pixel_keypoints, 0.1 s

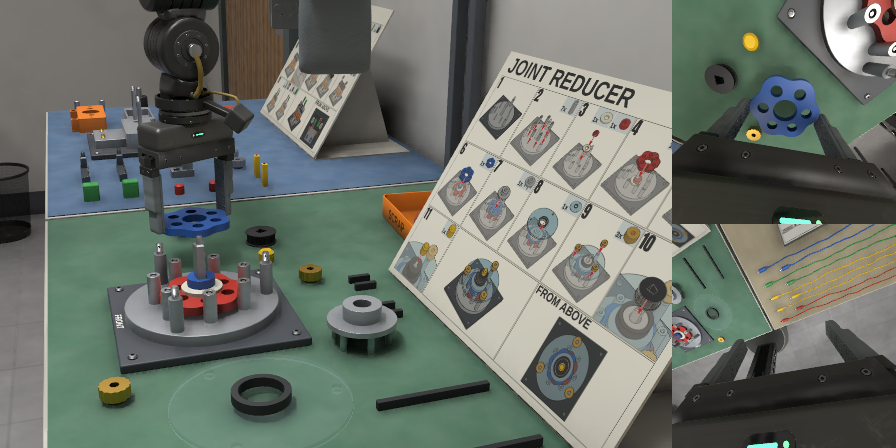R -9 -77 295, -1 94 34, 15 34 -93, 110. L -182 -13 1022, 0 94 34, -71 24 -66, 90. Base. Camera 398, 1 -94 -34

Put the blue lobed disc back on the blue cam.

R471038498 L348289473320447476386422472 B500500500
